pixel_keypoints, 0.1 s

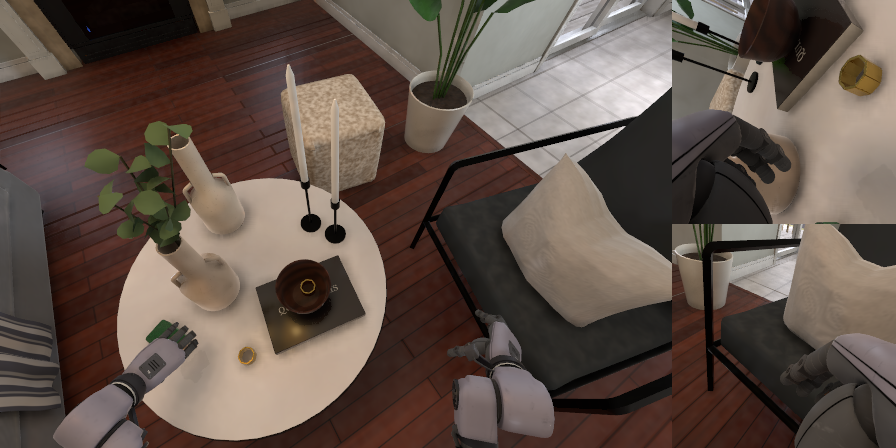R 300 250 668, -26 23 94, 75 -56 35, 96, tips 15 -12 123, 26 105 124, 5 106 125, -16 106 122, -40 102 103. L -391 315 711, -33 17 93, -71 61 -36, 78, tips 15 -1 124, 25 -93 126, 5 -93 126, -15 -94 122, -38 -92 108. Base. Camera 877, 0 -51 -86

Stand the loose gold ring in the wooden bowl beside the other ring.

R673674500615690500645637500 L328714499321715501354672498t500500500i500500500r500500501l500500500 B468493433
